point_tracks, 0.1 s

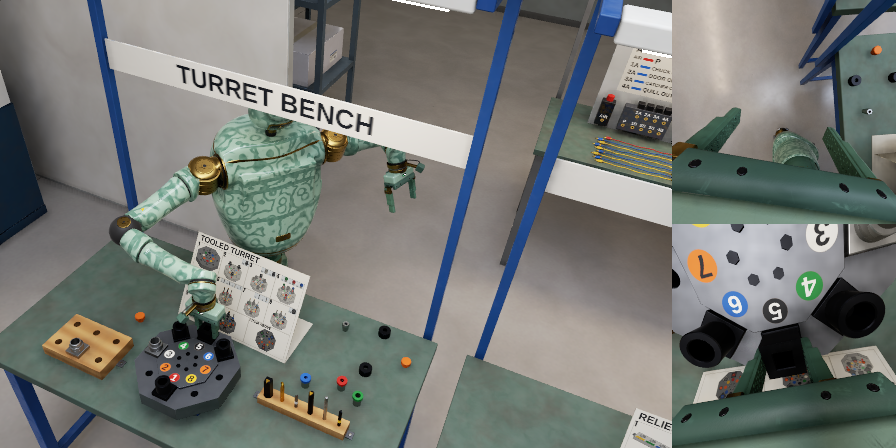R -395 330 1770, -7 77 63, -91 -30 27, 44. L 233 -77 2010, 18 88 44, -67 44 -60, 110. Base. Camera 1511, 7 -78 -63
0: (203.8, 303.4, 1.694)
1: (215.6, 333.8, 1.761)
2: (197.9, 326.5, 1.778)
10: (397.1, 169.2, 1.958)
11: (390.3, 208.7, 1.971)
12: (412.8, 193.3, 2.049)
base: (0.000, 0.000, 0.000)

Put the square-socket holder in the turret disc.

0: (203.7, 303.1, 1.694)
1: (217.5, 334.4, 1.759)
2: (195.9, 325.4, 1.780)
10: (397.1, 169.1, 1.958)
11: (390.3, 208.6, 1.971)
12: (412.7, 193.2, 2.049)
